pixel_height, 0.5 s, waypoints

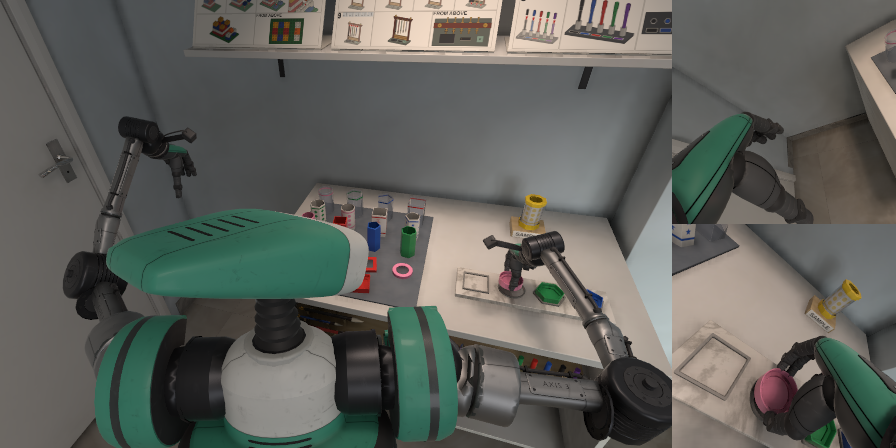R 432 726 722, -1 100 0, 31 0 95, 52, tips 15 12 124, 24 79 125, 6 79 125, -10 43 56, -22 41 51. L -440 497 901, 0 100 0, 1 0 -100, 96, tips 15 12 123, 21 -106 124, 4 -106 125, -13 -107 122, -28 -104 102. Base. Camera 784, -3 59 81, 100 5 0

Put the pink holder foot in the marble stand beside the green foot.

R513277053500500499486t501522497i499488498m500488497r500500500l501500500 L184182286500500500500 B501500500
